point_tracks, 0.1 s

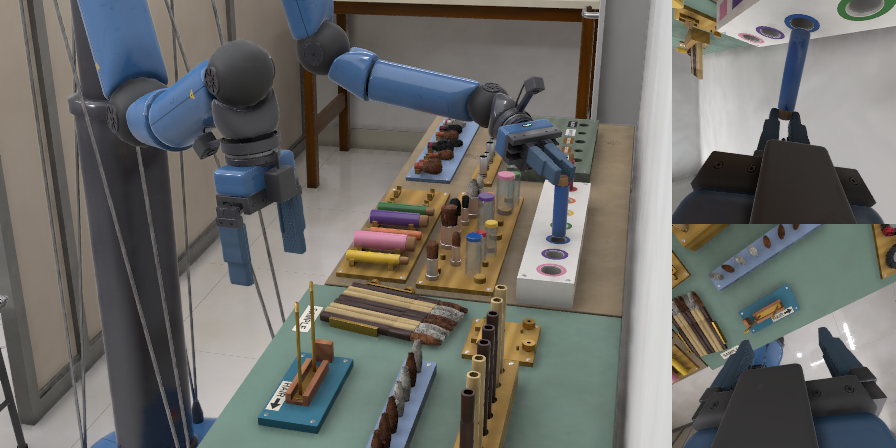R -81 41 1198, 12 94 33, -56 34 -76, 94. L 356 -82 1592, 40 56 -72, 92 -18 36, 16. Base. Camera 704, -2 -92 -39
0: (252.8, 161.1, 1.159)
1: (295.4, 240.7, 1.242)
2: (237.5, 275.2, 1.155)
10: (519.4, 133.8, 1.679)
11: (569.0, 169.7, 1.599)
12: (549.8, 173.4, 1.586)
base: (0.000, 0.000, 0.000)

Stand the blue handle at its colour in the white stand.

0: (252.8, 161.0, 1.159)
1: (295.4, 240.6, 1.242)
2: (237.5, 275.1, 1.155)
10: (519.5, 135.4, 1.680)
11: (564.8, 172.0, 1.597)
12: (554.2, 174.0, 1.589)
